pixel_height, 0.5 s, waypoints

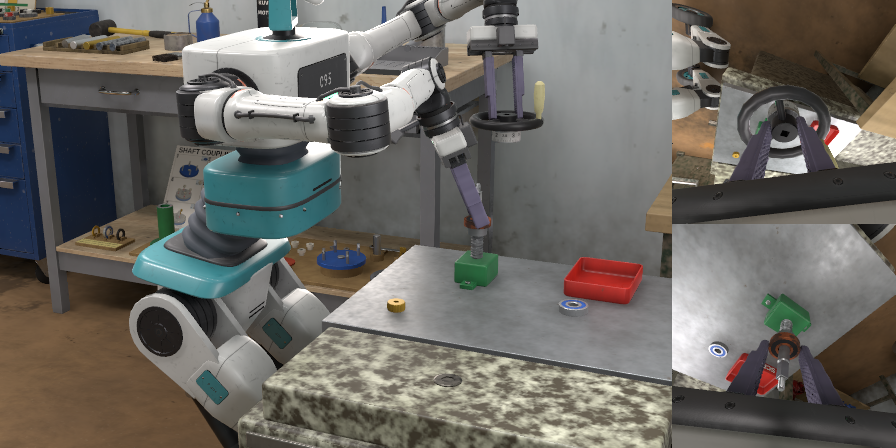R 235 529 1697, 37 93 1, -4 1 100, 46. L 317 398 1928, 2 93 -37, 100 0 5, 38. Base. Camera 648, -1 30 95, 100 2 0

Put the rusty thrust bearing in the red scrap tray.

R477199146500500501490 L505110254500499501462
